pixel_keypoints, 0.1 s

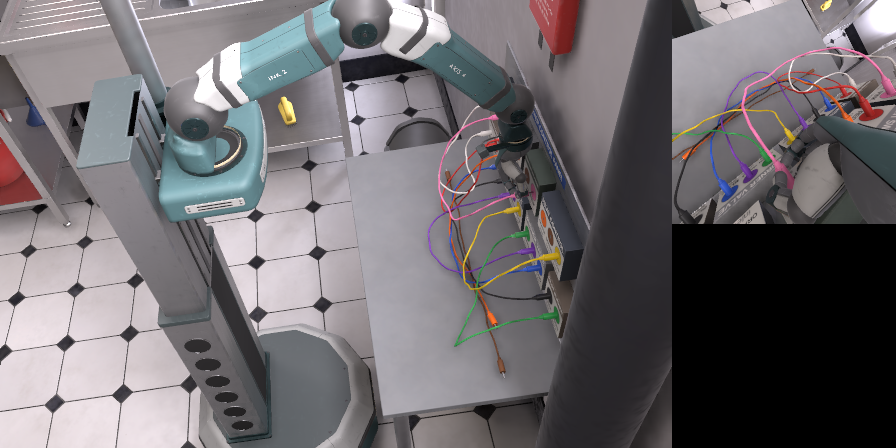R 389 -55 1439, 37 91 20, -8 -19 98, 2, tips 18 34 107, 19 57 108, 7 45 64. Camera 1359, -13 -63 -76

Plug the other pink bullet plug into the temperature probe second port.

R662383500684460502682459498t500504499i500497499m500500500
